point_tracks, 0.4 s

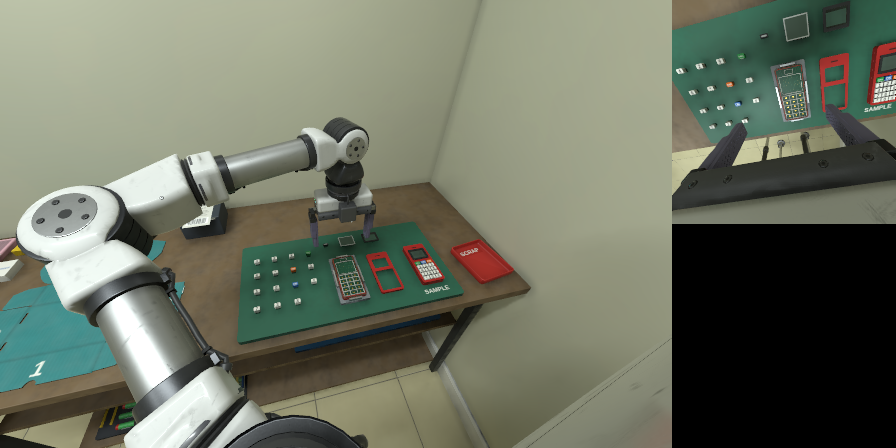R 13 28 581, -1 76 65, 97 -15 20, 110. Base. Camera 568, 0 -76 -66
0: (342.1, 190.9, 0.504)
1: (312.6, 239.8, 0.569)
2: (367.3, 230.5, 0.594)
base: (0.000, 0.000, 0.000)

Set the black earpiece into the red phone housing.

0: (344.8, 192.2, 0.513)
1: (315.6, 240.1, 0.578)
2: (369.3, 230.8, 0.603)
